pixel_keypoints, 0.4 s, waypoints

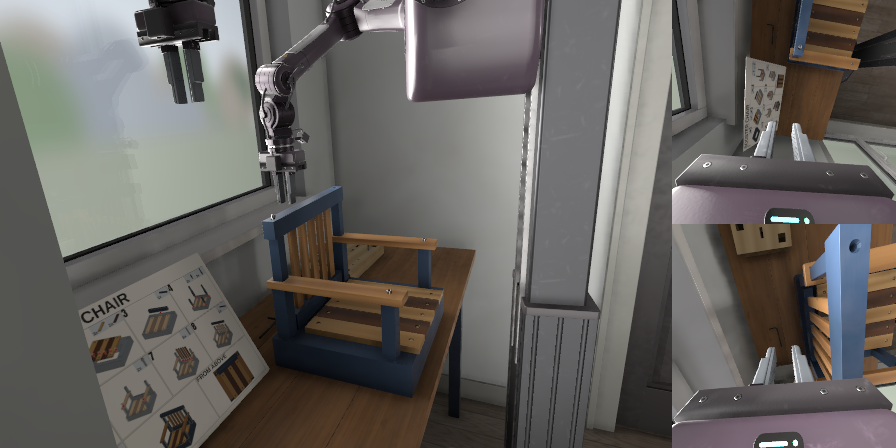R -126 -64 1004, 7 96 28, 86 8 -50, 22. L -228 -199 609, 7 95 29, 93 4 -36, 22. Base. Camera 546, -7 -96 -29

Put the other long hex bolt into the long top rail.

R461415639458476628473476642 L338178502 B500500500
